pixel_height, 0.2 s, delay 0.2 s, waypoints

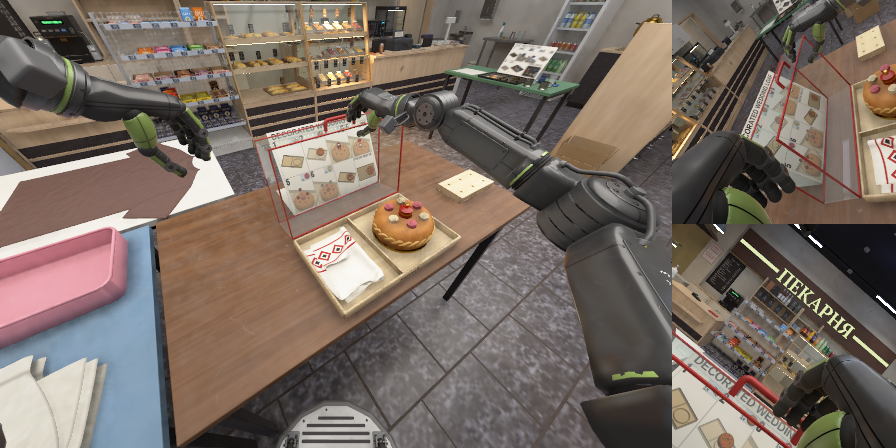R 54 232 616, -39 77 51, -50 -64 58, 30, tips 15 24 124, 21 69 125, 4 69 125, -13 70 122, -28 72 109. L -240 185 338, 9 98 15, -49 18 -85, 30, tips 15 -24 124, 21 -69 125, 4 -69 125, -13 -70 122, -28 -71 109. Base. Camera 578, 0 70 71, 100 0 0

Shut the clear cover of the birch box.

R347114360510508511499t500500500m500499500l500499500 L190159393500501500499t500500500i500501500m500500500r500500500 B500500500
